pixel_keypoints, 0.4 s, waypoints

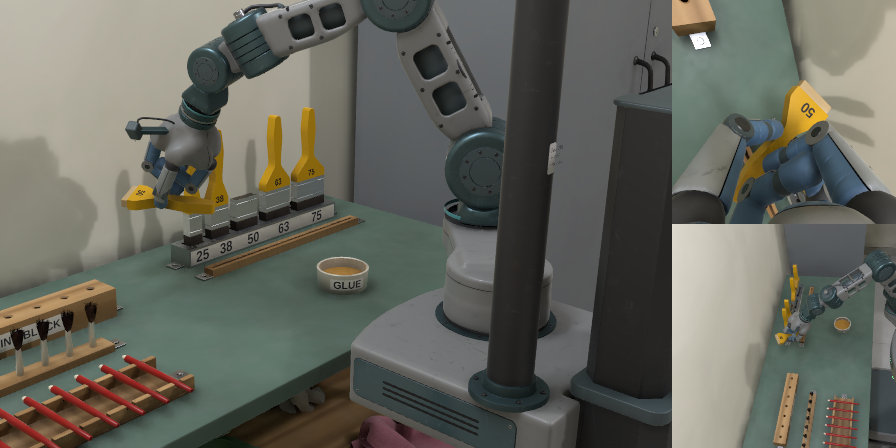R -276 -48 1555, -40 71 58, 23 -53 81, 11, tips 0 -14 158, -15 0 128, 0 16 160, 23 0 97. Base. Camera 615, 2 -95 -33

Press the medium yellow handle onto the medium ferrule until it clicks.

R398336498368417507365403497t500507497i497500497m500490496r501500502 B500500500
